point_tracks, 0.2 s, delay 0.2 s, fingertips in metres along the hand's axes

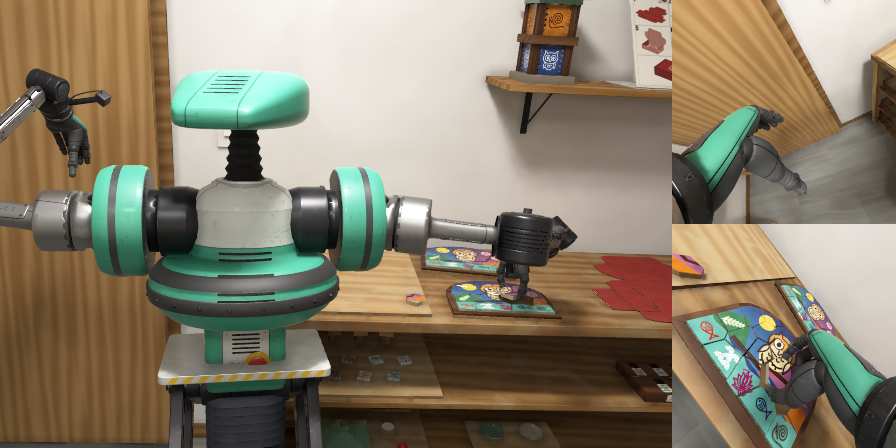R 449 169 1492, -5 93 35, -42 -34 84, 32, tips 15 14 124, 15 77 126, 6 45 63, -10 43 56, -22 42 51. L -596 -135 1345, -5 94 34, 16 35 -92, 96, tips 15 12 123, 21 -106 124, 4 -106 125, -13 -107 122, -28 -104 102. Base. Camera 681, 5 -94 -33
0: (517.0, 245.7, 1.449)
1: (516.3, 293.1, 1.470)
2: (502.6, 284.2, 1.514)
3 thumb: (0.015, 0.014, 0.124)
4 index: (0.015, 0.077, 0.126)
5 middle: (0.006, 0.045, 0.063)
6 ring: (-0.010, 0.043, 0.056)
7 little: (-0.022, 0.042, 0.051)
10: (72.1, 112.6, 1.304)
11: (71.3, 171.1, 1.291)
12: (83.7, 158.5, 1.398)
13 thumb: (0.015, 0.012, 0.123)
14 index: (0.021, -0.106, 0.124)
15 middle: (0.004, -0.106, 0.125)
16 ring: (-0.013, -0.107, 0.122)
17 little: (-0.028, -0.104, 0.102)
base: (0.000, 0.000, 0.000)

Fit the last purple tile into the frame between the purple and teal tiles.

0: (515.8, 248.9, 1.451)
1: (513.5, 294.8, 1.479)
2: (503.9, 288.6, 1.509)
3 thumb: (0.016, 0.023, 0.123)
4 index: (0.016, 0.068, 0.124)
10: (72.0, 112.6, 1.304)
11: (71.2, 171.2, 1.291)
12: (83.6, 158.5, 1.398)
